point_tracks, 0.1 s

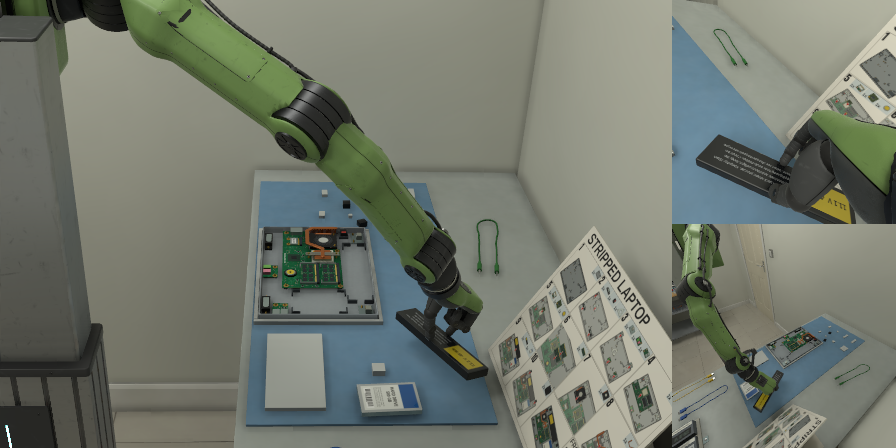R 180 184 1488, -23 80 55, 87 -9 49, 15, tips 15 27 124, 16 68 125, 6 45 64, -10 43 56. Base. Camera 978, 4 -87 -49
0: (461.6, 276.6, 1.421)
1: (431.9, 332.0, 1.479)
2: (448.4, 328.8, 1.496)
3: (0.015, 0.027, 0.124)
4: (0.016, 0.068, 0.125)
5: (0.006, 0.045, 0.064)
6: (-0.010, 0.043, 0.056)
base: (0.000, 0.000, 0.000)

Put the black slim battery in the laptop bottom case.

0: (455.9, 265.5, 1.428)
1: (428.0, 321.4, 1.485)
2: (436.0, 318.4, 1.498)
3: (0.017, 0.044, 0.118)
4: (0.018, 0.051, 0.120)
base: (0.000, 0.000, 0.001)
